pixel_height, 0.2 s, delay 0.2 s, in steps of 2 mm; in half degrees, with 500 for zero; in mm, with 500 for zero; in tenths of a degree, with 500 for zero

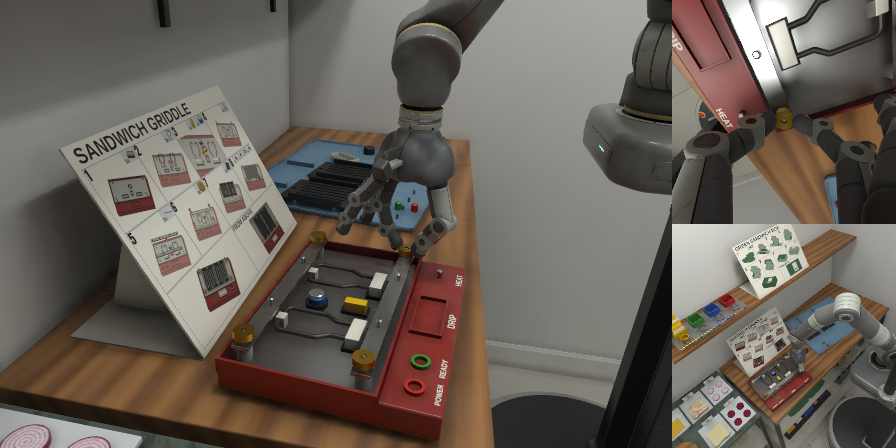R 120 354 712, 0 100 0, -76 -1 65, 17, tips 0 -21 176, 30 103 172, 0 20 178, -30 102 172. Base. Camera 1301, 1 42 91, 100 -3 0

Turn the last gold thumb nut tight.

R407239473499597501485t500506498i500506496m500493497r500507496 B500500500
